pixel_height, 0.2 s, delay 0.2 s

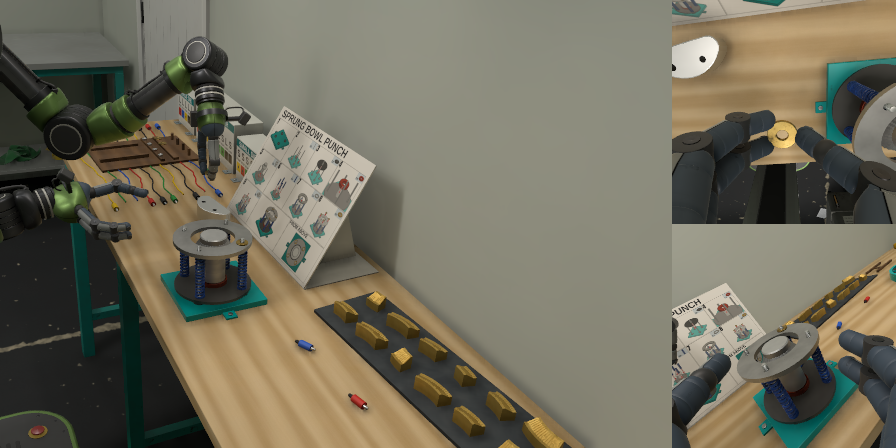R -340 597 1201, 100 7 -6, -8 33 -94, 86, tips 0 -52 146, 12 51 146, -12 51 147. L -222 582 1398, -1 100 2, 32 2 -95, 15, tips 0 17 145, 12 -15 146, -12 -15 146. Base. Camera 783, 4 44 90, 100 -9 0

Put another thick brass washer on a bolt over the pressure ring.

R131210186500500500501t500500500i500500500m500500499 L220197181500534500485t500494498i500506498m500505498 B500500500
